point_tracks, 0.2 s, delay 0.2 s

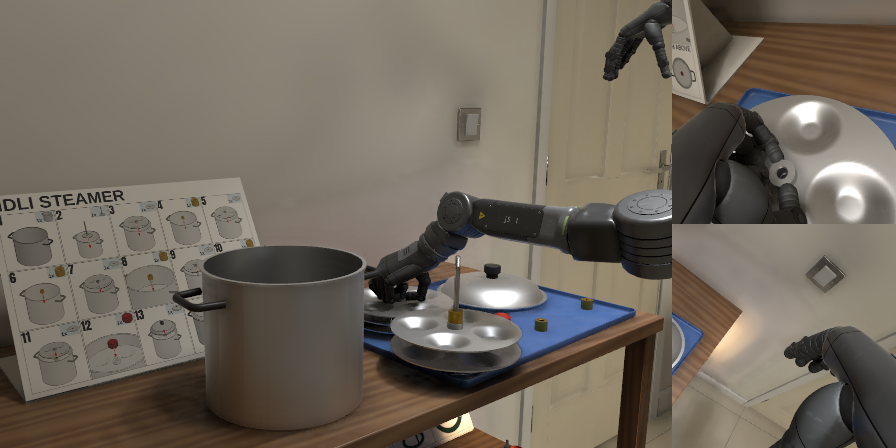R 601 -301 1330, 0 98 18, -64 -14 76, 96, tips 15 -12 123, 21 106 124, 4 106 125, -13 107 122, -28 104 102. L 115 144 1217, 3 86 51, 100 2 -9, 10, tips 18 -29 105, 18 -65 107, 6 -44 72, -10 -40 64, -21 -39 58. Base. Camera 403, 0 -98 -18
0: (640.4, 9.7, 1.309)
1: (664.8, 71.3, 1.286)
2: (608.0, 73.1, 1.375)
3: (0.015, -0.012, 0.123)
4: (0.021, 0.106, 0.124)
5: (0.004, 0.106, 0.125)
6: (-0.013, 0.107, 0.122)
7: (-0.028, 0.104, 0.102)
10: (399.5, 246.1, 1.156)
11: (406.4, 301.7, 1.215)
12: (389.8, 301.2, 1.218)
13: (0.018, -0.029, 0.105)
14: (0.018, -0.065, 0.107)
15: (0.006, -0.044, 0.072)
16: (-0.010, -0.040, 0.064)
17: (-0.021, -0.039, 0.058)
base: (0.000, 0.000, 0.000)

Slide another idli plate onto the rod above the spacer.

0: (639.6, 10.0, 1.309)
1: (663.9, 71.5, 1.287)
2: (607.2, 73.3, 1.375)
10: (399.2, 234.3, 1.152)
11: (403.8, 290.7, 1.211)
12: (392.7, 290.4, 1.213)
13: (0.018, -0.043, 0.100)
14: (0.020, -0.050, 0.100)
15: (0.006, -0.044, 0.068)
16: (-0.010, -0.040, 0.060)
17: (-0.021, -0.039, 0.054)
